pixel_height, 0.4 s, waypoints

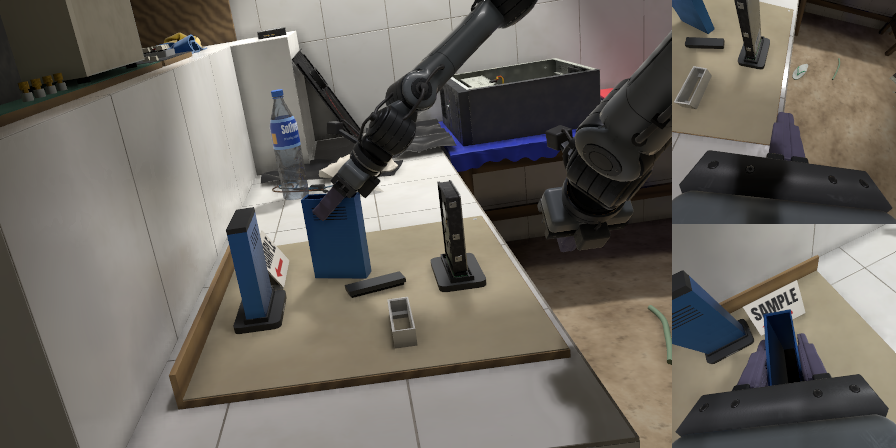R -79 370 1176, -69 68 25, 34 0 94, 38. L 263 351 809, 1 69 73, 100 0 -1, 0. Base. Camera 529, -5 33 94, 99 16 0

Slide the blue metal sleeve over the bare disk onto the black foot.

R323195184500500500462 L566238179500500500501 B500500500
